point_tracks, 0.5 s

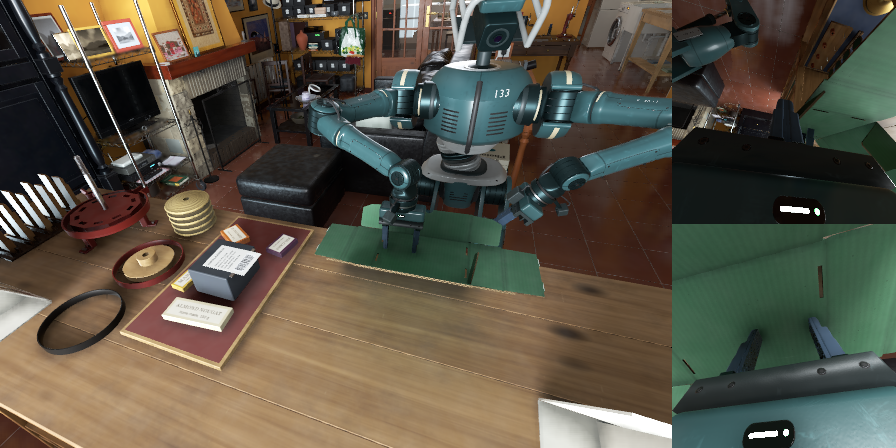R 173 58 892, 4 85 53, -95 -13 29, 66. L 429 1 892, -50 56 66, -33 58 -74, 0. Base. Camera 1450, -6 -80 -59
0: (401.9, 205.6, 0.829)
1: (415.2, 246.8, 0.880)
2: (383.2, 242.0, 0.905)
10: (533.5, 196.3, 0.812)
11: (493.8, 225.7, 0.884)
12: (493.6, 221.4, 0.899)
base: (0.000, 0.000, 0.000)

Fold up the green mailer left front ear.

0: (401.0, 209.9, 0.838)
1: (414.6, 250.0, 0.890)
2: (382.9, 245.6, 0.915)
10: (523.7, 206.7, 0.763)
11: (480.0, 235.1, 0.833)
12: (480.1, 230.3, 0.848)
